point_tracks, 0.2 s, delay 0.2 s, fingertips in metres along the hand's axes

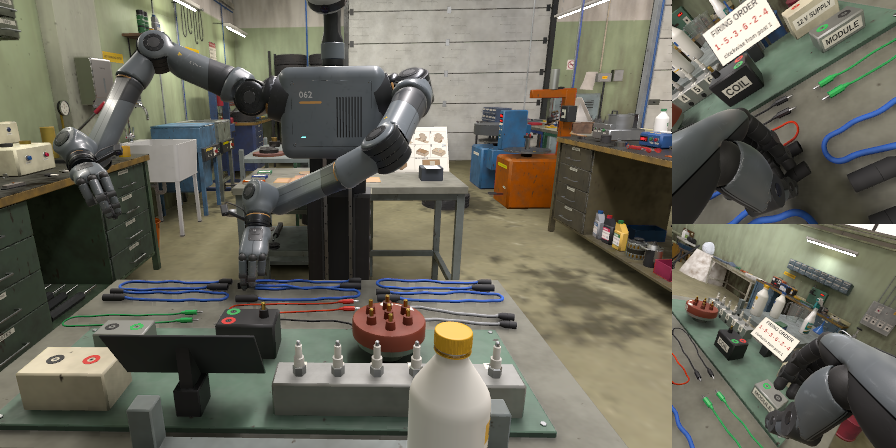R -504 -29 1009, 38 92 7, 41 -10 -91, 24, tips 17 27 124, 25 67 124, 6 67 124, -13 40 67. L -215 142 1098, -7 95 29, -10 -30 95, 5, tips 16 -36 123, 25 -60 125, 6 -55 125, -13 -42 56. Base. Camera 473, -1 -96 -28
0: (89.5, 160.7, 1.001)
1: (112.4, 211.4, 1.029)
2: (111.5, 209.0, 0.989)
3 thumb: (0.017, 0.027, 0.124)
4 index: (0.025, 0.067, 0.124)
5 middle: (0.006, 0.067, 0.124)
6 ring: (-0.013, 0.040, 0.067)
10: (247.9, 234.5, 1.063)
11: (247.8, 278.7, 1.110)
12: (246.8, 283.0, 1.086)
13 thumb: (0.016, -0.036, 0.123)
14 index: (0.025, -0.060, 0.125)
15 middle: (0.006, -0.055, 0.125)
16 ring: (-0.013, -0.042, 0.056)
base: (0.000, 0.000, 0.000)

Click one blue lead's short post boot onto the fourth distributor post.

0: (89.6, 160.6, 1.001)
1: (112.4, 211.3, 1.029)
2: (111.6, 208.9, 0.989)
6 ring: (-0.013, 0.040, 0.066)
10: (247.4, 226.8, 1.059)
11: (247.2, 271.9, 1.103)
12: (246.5, 275.2, 1.084)
13 thumb: (0.020, -0.061, 0.113)
14 index: (0.024, -0.044, 0.119)
15 middle: (0.006, -0.042, 0.119)
